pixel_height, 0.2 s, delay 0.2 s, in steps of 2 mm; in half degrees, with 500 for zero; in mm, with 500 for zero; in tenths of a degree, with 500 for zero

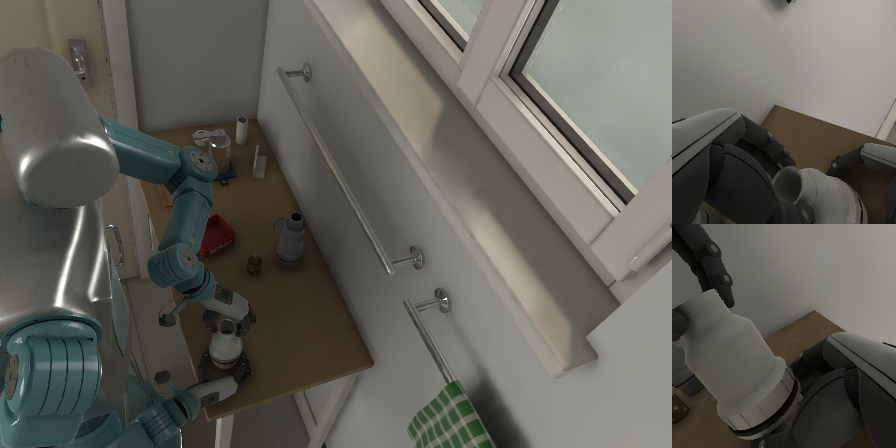R -28 1169 567, 6 31 95, 100 0 -6, 51, tips 15 12 124, 20 78 125, 4 79 125. L -29 1053 570, 0 100 0, -100 0 -4, 35, tips 16 -20 125, 21 -70 126, 4 -70 126. Base. Camera 1949, 14 76 64, 98 -19 0

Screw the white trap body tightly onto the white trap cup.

R225354390500500500485t504540488i500474494m500486497 L226328448500549501482t501483496i499509497m500503498
